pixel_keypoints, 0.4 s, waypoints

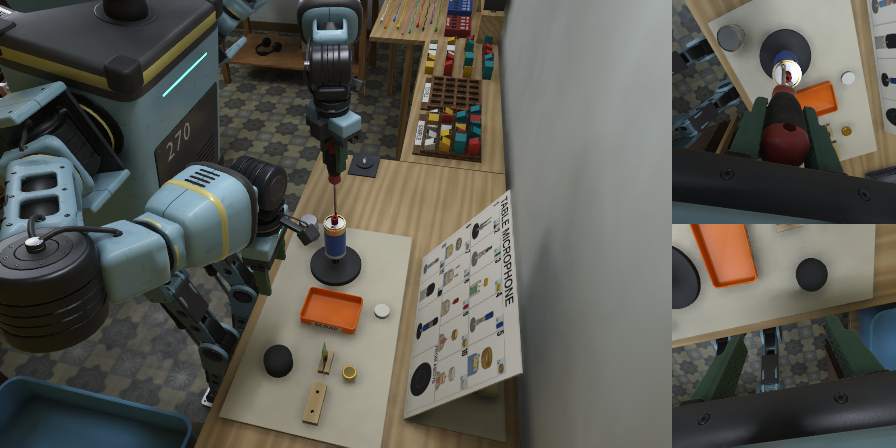R -116 86 816, 1 71 70, -22 69 -69, 74. L -4 -129 918, 2 71 71, 66 52 -54, 31. Base. Camera 889, -2 -70 -71

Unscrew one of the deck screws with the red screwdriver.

R428499501 L495329499497410507498402492 B500500500
